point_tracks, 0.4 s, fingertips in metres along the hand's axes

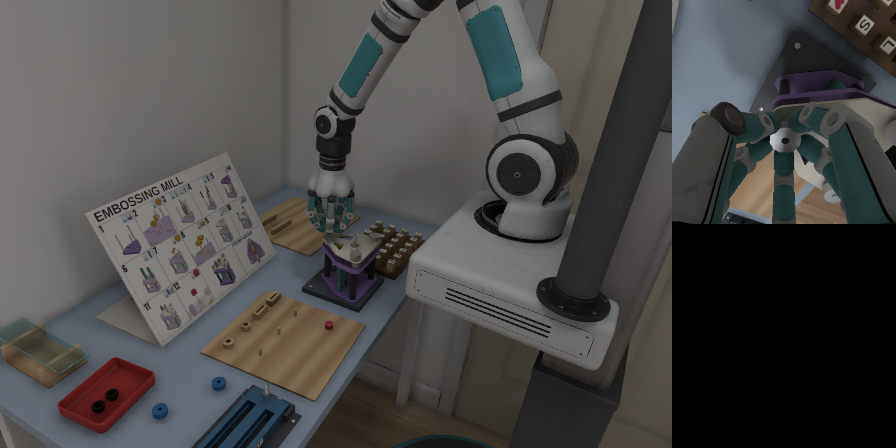R -16 4 1128, -5 88 47, 61 40 -69, 20, tips 0 -18 146, 18 -6 147, 11 16 147, -10 14 147, -16 -6 146. Base. Camera 686, 5 -88 -46
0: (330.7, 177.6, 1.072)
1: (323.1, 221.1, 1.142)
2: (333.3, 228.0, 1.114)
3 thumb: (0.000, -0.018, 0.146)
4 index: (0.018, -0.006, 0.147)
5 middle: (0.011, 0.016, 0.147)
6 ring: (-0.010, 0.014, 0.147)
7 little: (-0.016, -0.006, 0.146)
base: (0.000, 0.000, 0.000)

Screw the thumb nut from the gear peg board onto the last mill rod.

0: (330.5, 179.8, 1.074)
1: (324.9, 224.4, 1.139)
2: (331.2, 228.7, 1.122)
3 thumb: (0.000, -0.007, 0.141)
4 index: (0.002, 0.001, 0.138)
5 middle: (0.001, 0.003, 0.138)
6 ring: (0.001, 0.001, 0.138)
7 little: (-0.002, -0.001, 0.138)
